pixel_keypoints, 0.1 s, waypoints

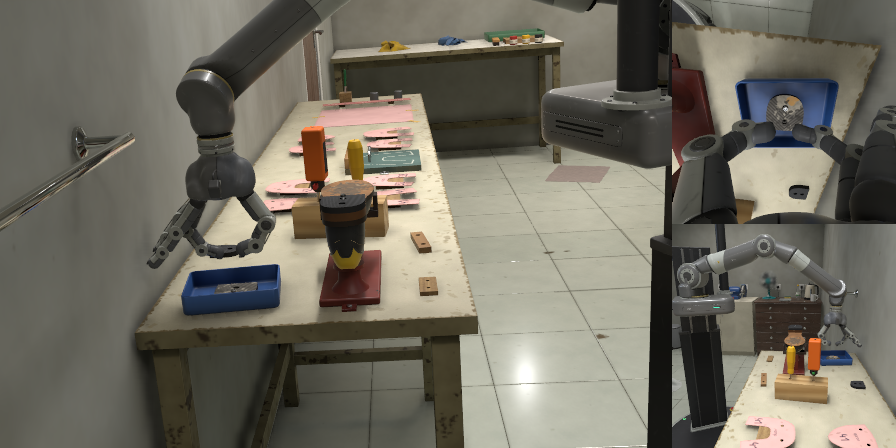R -177 52 1435, 9 95 28, -100 8 4, 20, tips 0 -23 158, 30 121 160, 0 20 160, -30 125 157. Base. Camera 518, -8 -96 -28

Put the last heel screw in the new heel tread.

R385463505404564505384566505t500500500i500504496m500500500r500500500 B500500500
